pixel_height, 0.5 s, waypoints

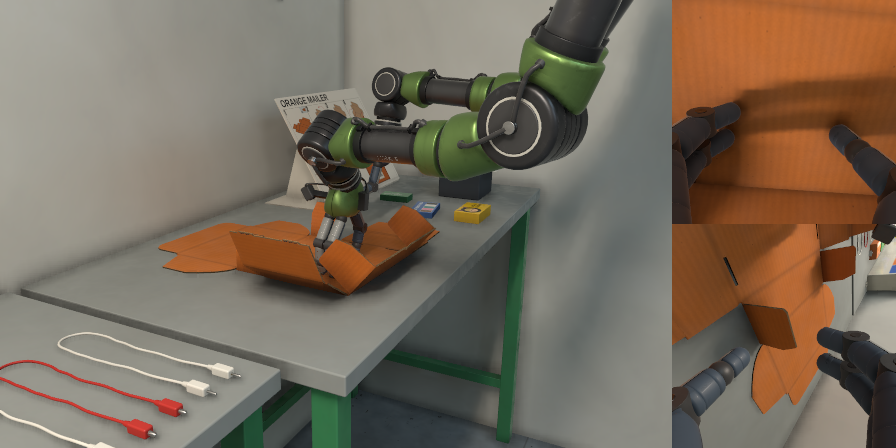R 25 278 1268, -58 61 -54, -44 -79 -42, 53, tips 0 -36 146, 12 34 147, -12 34 146. L 8 368 1043, -6 100 3, 52 1 85, 73, tips 0 45 145, 12 -42 146, -12 -47 145. Base. Camera 387, 0 28 96, 100 1 0

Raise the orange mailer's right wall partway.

R404200059496500503499t500500500i500500500m500500500 L342267005498501501497t500499501i500499500m500505501 B500500500
